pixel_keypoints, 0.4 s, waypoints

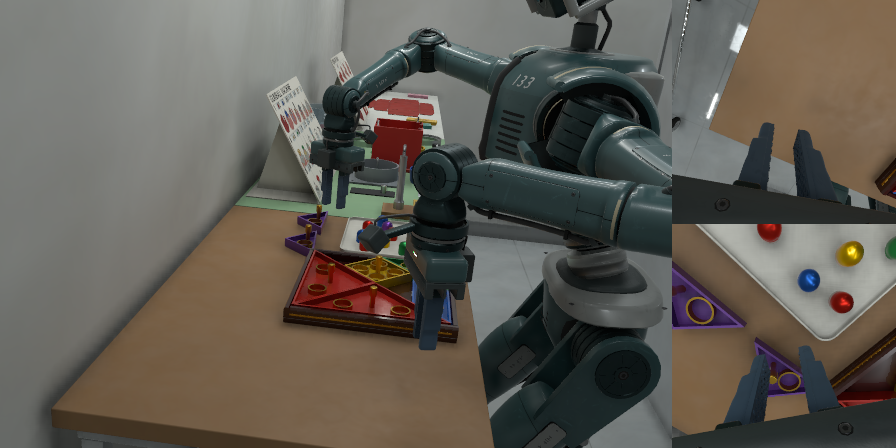R -5 -49 1461, -7 95 31, 77 25 -59, 28. L 111 137 862, -7 94 32, -13 -33 94, 20. Base. Camera 517, 8 -94 -32

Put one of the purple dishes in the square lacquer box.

R490374573478448572494455572 L599528500
